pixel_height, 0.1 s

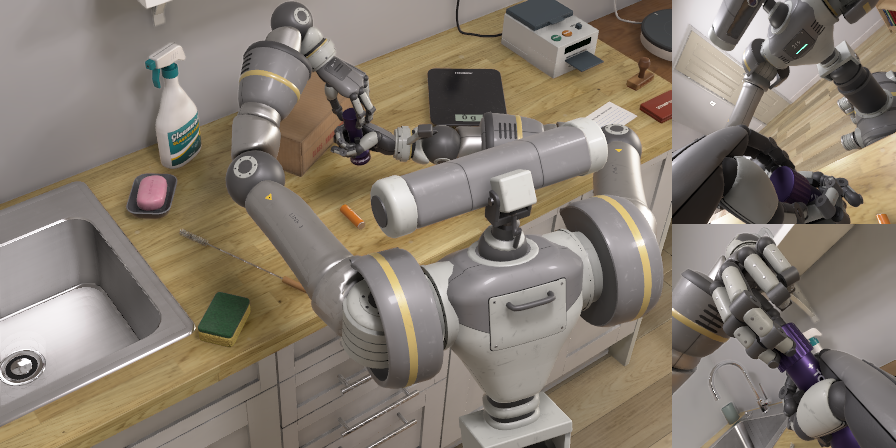R -10 1127 1436, -80 14 -58, -59 -29 75, 0, tips 1 48 93, 15 33 77, 5 32 62, -6 22 59, -14 24 65. L 21 1076 1464, 18 98 5, -81 12 58, 30, tips 12 -18 104, 20 -59 105, 5 -60 105, -9 -34 55, -18 -33 50. Camera 1335, 0 67 74, 100 1 0

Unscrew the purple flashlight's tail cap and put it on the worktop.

R334149208500500500500t508526480i499498498m500496497r498501494l501499494 L351118259496480499483t501487497i499504499m500506498r500500498l500500498
